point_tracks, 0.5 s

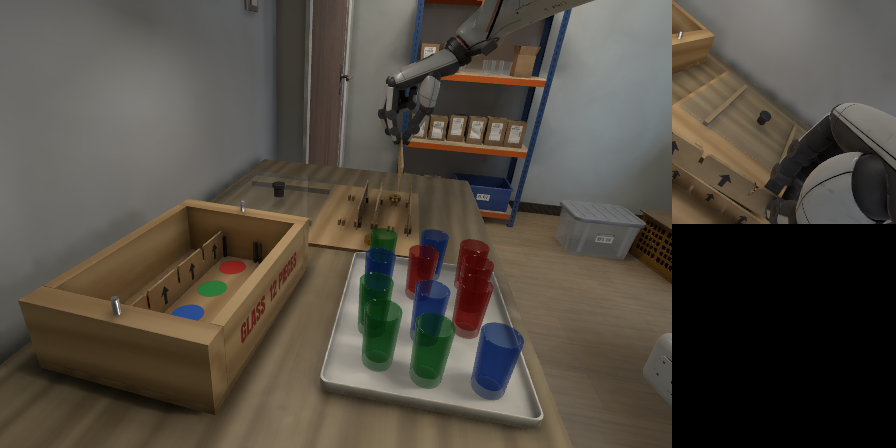R 149 -201 903, -14 89 43, -98 -18 7, 0, tips 21 57 176, 33 76 178, 8 76 177, -14 60 80, -31 59 72. Base. Camera 376, 6 -90 -42
0: (412.5, 79.0, 0.852)
1: (405.2, 135.2, 0.903)
2: (396.5, 133.7, 0.904)
3: (0.021, 0.057, 0.176)
4: (0.033, 0.076, 0.178)
5: (0.008, 0.076, 0.177)
6: (-0.014, 0.060, 0.080)
7: (-0.031, 0.059, 0.072)
base: (0.000, 0.000, 0.000)

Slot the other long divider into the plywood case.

0: (377.7, 80.3, 0.769)
1: (371.5, 142.1, 0.820)
2: (361.9, 140.5, 0.820)
3: (0.022, 0.072, 0.171)
4: (0.032, 0.068, 0.175)
5: (0.008, 0.070, 0.175)
6: (-0.014, 0.061, 0.079)
